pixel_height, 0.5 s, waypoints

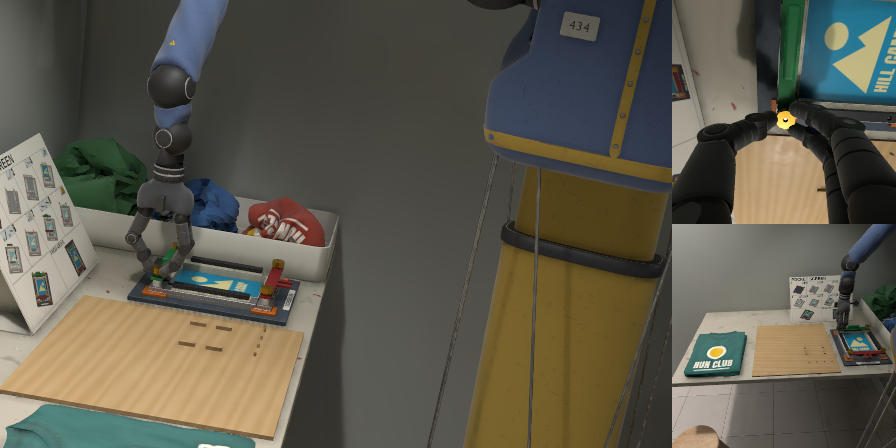R -250 729 2025, 0 100 0, 100 0 -9, 13, tips 0 -20 176, 15 16 178, -15 16 178. Camera 803, 4 28 96, 99 -15 0

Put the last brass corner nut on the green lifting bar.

R159263074500614500487t500511496i500494498m500492497
